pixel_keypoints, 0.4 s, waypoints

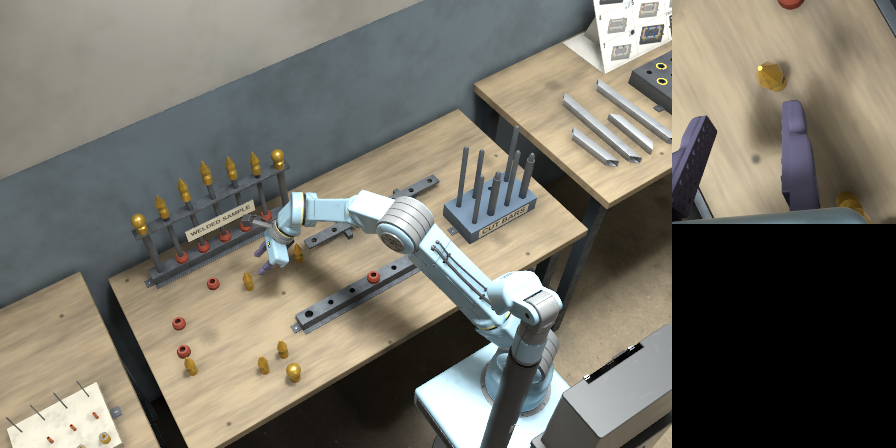R -198 79 1789, -61 59 53, -21 -76 61, 47. Base. Camera 1562, -6 -61 -79

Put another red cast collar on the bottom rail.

R405526536379577535378547534 B500500500
